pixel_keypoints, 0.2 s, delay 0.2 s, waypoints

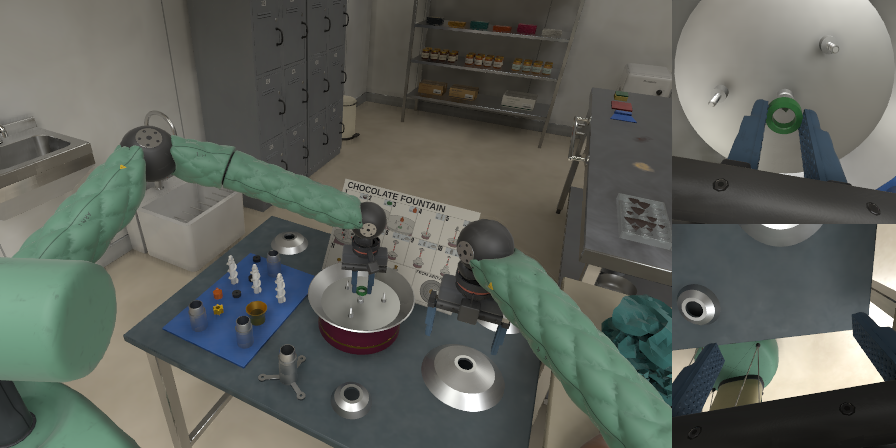R 234 212 821, -3 84 53, 93 22 -29, 110. L 68 167 1146, -4 84 54, -100 -7 4, 28. Base. Camera 885, 3 -84 -54

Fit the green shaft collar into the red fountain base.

R636594500589652500659683500 L528541503521596502529597503 B500500500
